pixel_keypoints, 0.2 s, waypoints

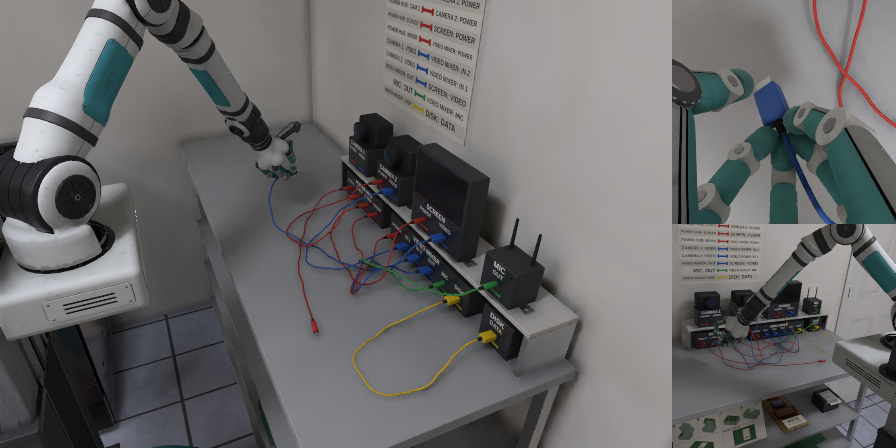R -143 -149 1389, 33 43 84, -35 88 -31, 28, tips 0 -45 147, 12 -3 148, 6 9 148, -7 9 148, -12 -3 148. Base. Camera 755, 0 -85 -53

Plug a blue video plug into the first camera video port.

R438385497466409487459428493t500501500i486503492m498498498r502497498l514503492 B500500500
